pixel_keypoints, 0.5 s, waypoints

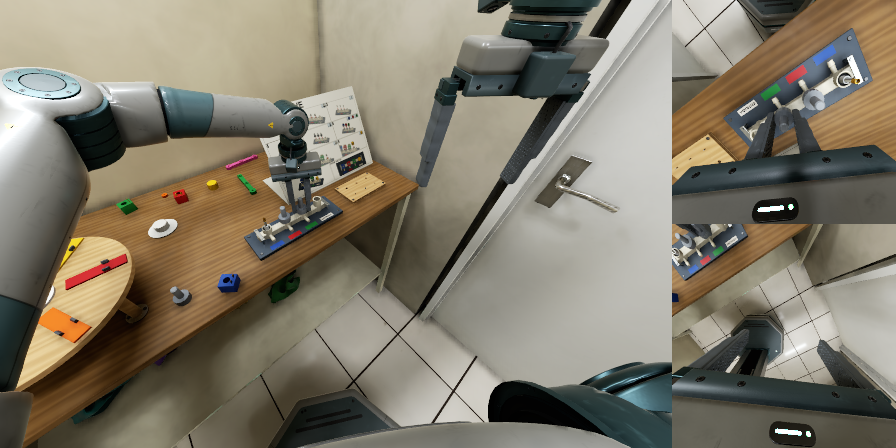R 204 -76 349, 0 69 72, 100 -4 4, 128. L -107 -52 686, 0 69 72, -97 18 -18, 32. Base. Camera 513, 0 -70 -72

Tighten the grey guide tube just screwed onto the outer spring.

R672296500 L460423500463471515466476484 B500500500
